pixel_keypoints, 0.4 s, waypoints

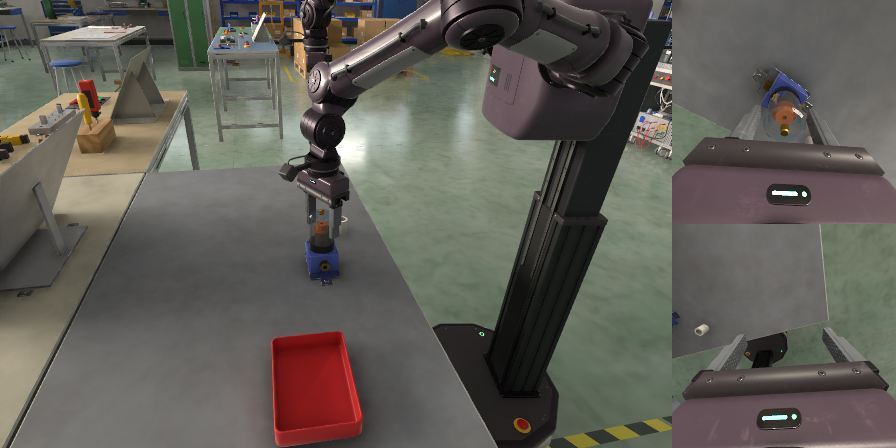R -57 -368 1165, -2 86 51, -2 -51 86, 110. L -29 2 853, -2 86 50, -65 -39 65, 67. Camera 1400, 2 -86 -51

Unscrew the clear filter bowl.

R479241500479316500480300500 L486421500477492490495508510
